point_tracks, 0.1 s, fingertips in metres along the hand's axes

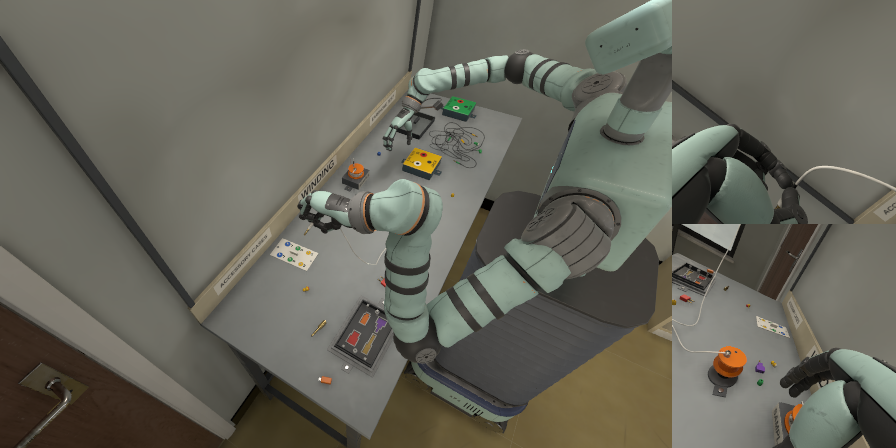R 210 -263 1181, 5 83 55, -86 32 -39, 68, tips 13 -1 104, 18 79 105, 4 80 105. L -46 0 642, -44 47 76, 82 55 14, 0, tips 15 -30 91, 16 -44 91, 5 -38 53. Base. Camera 906, -3 -64 -77
0: (399.8, 107.1, 1.115)
1: (408.5, 140.7, 1.198)
2: (387.5, 146.8, 1.164)
3 thumb: (0.013, -0.001, 0.104)
4 index: (0.018, 0.079, 0.105)
5 middle: (0.004, 0.080, 0.105)
10: (339.5, 186.5, 0.550)
11: (314.0, 226.0, 0.643)
12: (304.8, 219.8, 0.641)
13 thumb: (0.015, -0.030, 0.091)
14 index: (0.016, -0.044, 0.091)
15 middle: (0.005, -0.038, 0.053)
base: (0.000, 0.000, 0.000)

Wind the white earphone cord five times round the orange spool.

0: (394.7, 119.0, 1.086)
1: (403.0, 150.6, 1.178)
2: (382.0, 158.3, 1.144)
10: (329.2, 201.2, 0.521)
11: (298.8, 242.7, 0.607)
12: (288.7, 236.6, 0.602)
13 thumb: (0.016, -0.037, 0.088)
14 index: (0.017, -0.040, 0.089)
